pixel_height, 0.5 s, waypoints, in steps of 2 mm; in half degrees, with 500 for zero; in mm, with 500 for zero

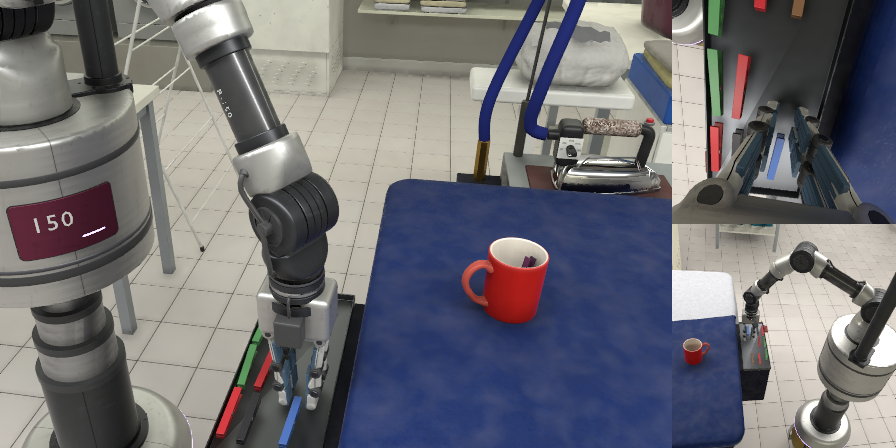R -37 594 608, 1 100 5, 98 0 -22, 22. Camera 1471, 1 51 86, 100 -1 0

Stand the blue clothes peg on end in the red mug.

R300383438501500500478
